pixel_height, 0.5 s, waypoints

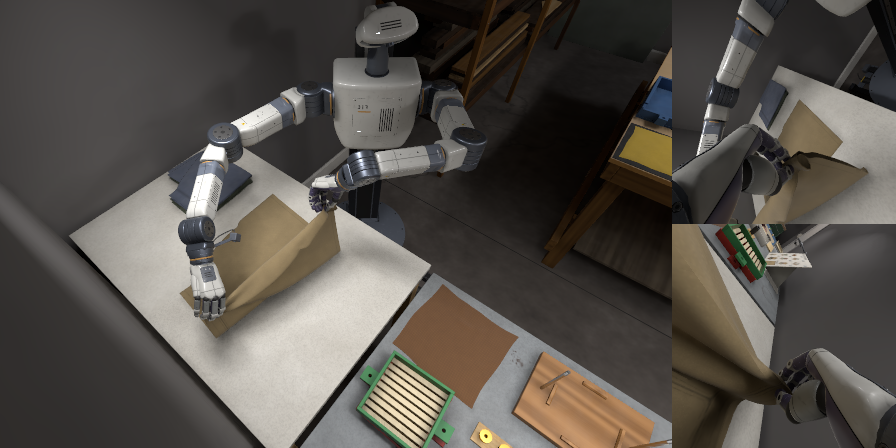R -352 926 415, -26 89 -38, 58 -17 -79, 1, tips 18 46 120, 25 62 126, 4 61 125, -12 56 122, -28 57 109. L -43 821 687, -22 94 -25, 66 -5 -75, 0, tips 18 -46 122, 22 -60 127, 4 -55 125, -13 -50 122, -28 -52 109. Base. Camera 1061, -1 80 61, 100 2 0

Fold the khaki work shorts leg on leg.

R217317136500502500499t502524486i496478491m501489495r500500499l500500500 L333213240500501500500t498490496i499515495m501504498r500500500l500500500 B477473505
